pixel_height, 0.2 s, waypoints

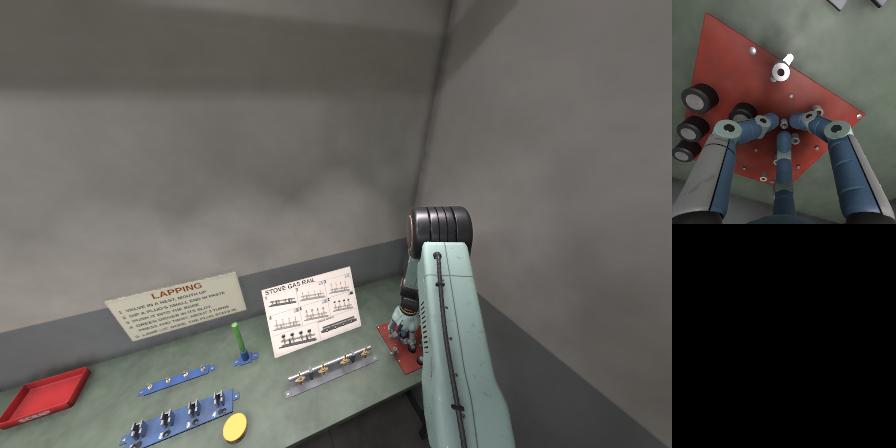R 246 778 522, 0 100 0, -37 0 93, 15, tips 0 -16 146, 14 8 146, -13 8 146. Base. Camera 800, 0 49 87, 100 0 0

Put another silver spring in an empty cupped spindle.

R401336022500499500492t500504500i497498500m503498500 B499500500
